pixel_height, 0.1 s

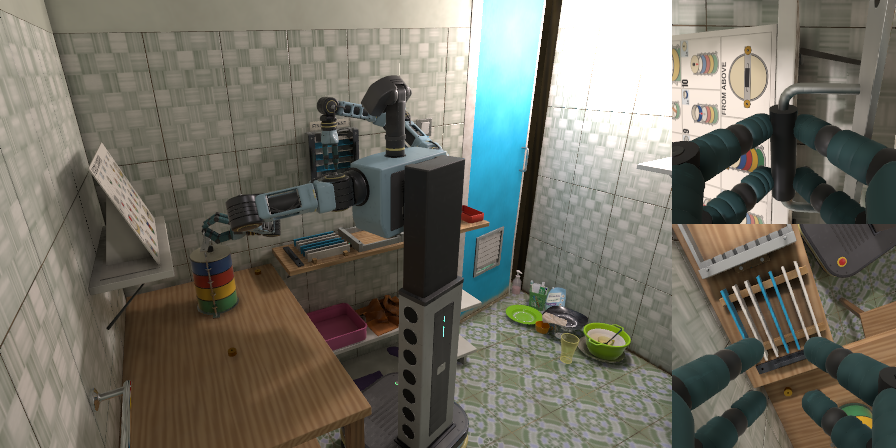R -37 367 1574, 0 100 -1, 8 -1 -100, 22, tips 19 -19 131, 19 19 131, -19 19 131, -19 -19 131. L -471 511 1307, -98 -9 -18, -9 100 -1, 8, tips 19 12 130, 19 -13 131, -19 -13 131, -19 12 131. Base. Camera 817, -2 37 93, 100 5 0

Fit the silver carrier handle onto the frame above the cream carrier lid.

R330163450500500500501t500499500i500500500m500499500r500500500 L206228304499499499492t500474484i500541468m500541467r500459468 B500500500
